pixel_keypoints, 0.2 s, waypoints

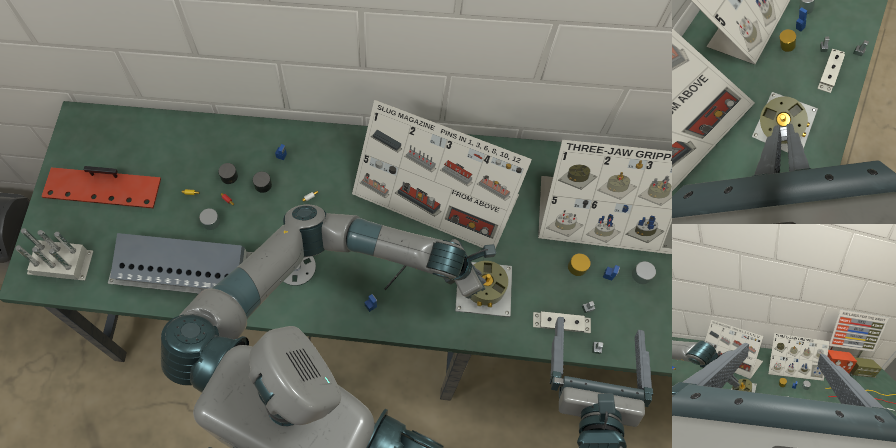R 475 195 1328, 22 -72 66, 98 15 -16, 128. L 351 134 1823, 44 22 87, 38 83 -40, 11. Base. Camera 1846, -5 -42 -91

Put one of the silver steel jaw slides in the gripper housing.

R761746500 L626568501642585502638575500 B500500500
